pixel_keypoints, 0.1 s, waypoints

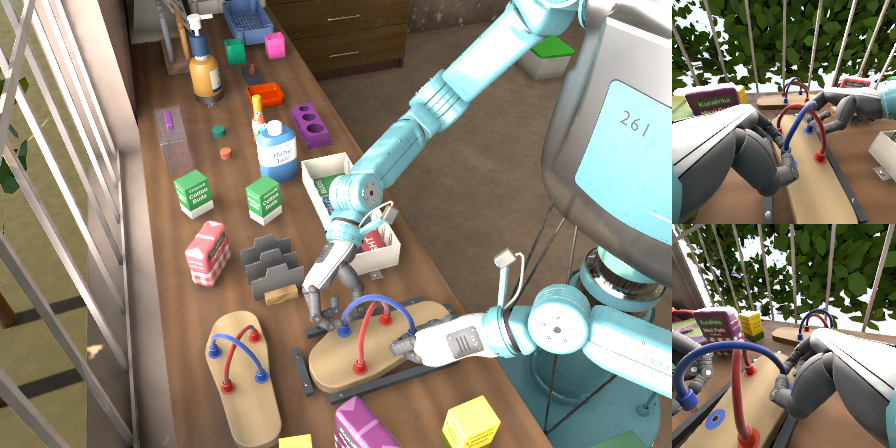R 13 163 794, 33 94 0, -87 31 -39, 0, tips 19 36 105, 19 54 107, 7 44 72. L 110 167 759, -34 15 93, 86 -36 37, 3, tips 18 -33 107, 18 -58 108, 7 -45 63. Base. Camera 707, 0 -72 -69

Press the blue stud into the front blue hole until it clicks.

R483557516515659518502668516t502518490i504483489m500500497 L616674501576661500567669502t502481489i504518488m500500500 B500500500
